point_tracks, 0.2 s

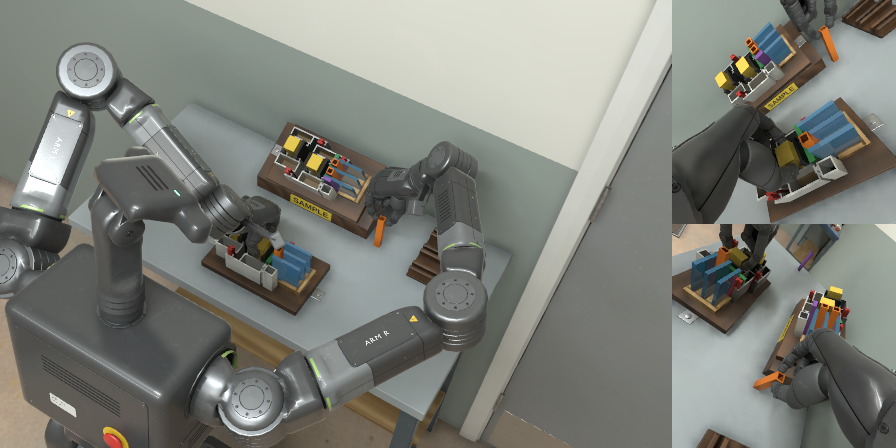R 91 -13 1543, -6 63 78, -88 -41 25, 5, tips 15 32 124, 16 61 126, 6 43 74, -10 40 66, -21 39 59. L -139 37 1494, -8 61 79, -50 66 -56, 16, tips 15 -24 124, 15 -65 126, 7 -45 63, -10 -42 56, -22 -41 51. Base. Camera 1277, 7 -62 -78
0: (388.6, 175.6, 1.450)
1: (387.1, 219.1, 1.540)
2: (375.7, 213.9, 1.546)
3: (0.015, 0.032, 0.124)
4: (0.016, 0.061, 0.126)
5: (0.006, 0.043, 0.074)
6: (-0.010, 0.040, 0.066)
7: (-0.021, 0.039, 0.059)
10: (262.1, 202.6, 1.399)
11: (256.7, 248.8, 1.483)
12: (267.2, 236.1, 1.504)
13: (0.015, -0.024, 0.124)
14: (0.015, -0.065, 0.126)
15: (0.007, -0.045, 0.063)
16: (-0.010, -0.042, 0.056)
17: (-0.022, -0.041, 0.051)
base: (0.000, 0.000, 0.000)

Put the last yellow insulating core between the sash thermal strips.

0: (388.3, 177.2, 1.453)
1: (385.7, 220.0, 1.544)
2: (376.6, 215.9, 1.549)
3: (0.015, 0.035, 0.124)
4: (0.016, 0.058, 0.126)
5: (0.006, 0.044, 0.074)
6: (-0.010, 0.040, 0.067)
7: (-0.021, 0.039, 0.060)
10: (262.1, 199.7, 1.393)
11: (256.4, 246.8, 1.477)
12: (267.6, 233.1, 1.498)
13: (0.015, -0.022, 0.124)
14: (0.015, -0.067, 0.126)
16: (-0.011, -0.042, 0.057)
17: (-0.021, -0.041, 0.051)
